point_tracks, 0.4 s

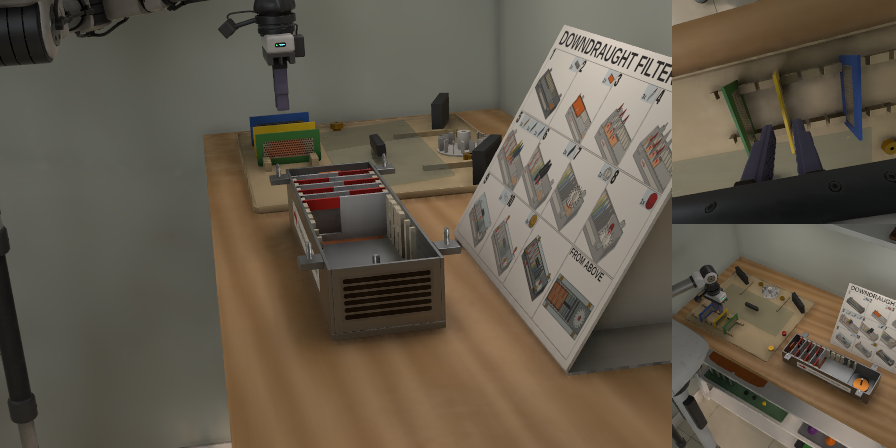R -94 -214 1776, 6 95 30, -15 -29 94, 20. Base. Camera 1232, -6 -95 -30
0: (275.6, 31.8, 1.740)
1: (282.2, 103.0, 1.757)
2: (280.0, 98.9, 1.795)
base: (0.000, 0.000, 0.000)

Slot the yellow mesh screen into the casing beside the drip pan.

0: (276.1, 36.5, 1.742)
1: (282.7, 107.6, 1.761)
2: (280.4, 103.3, 1.798)
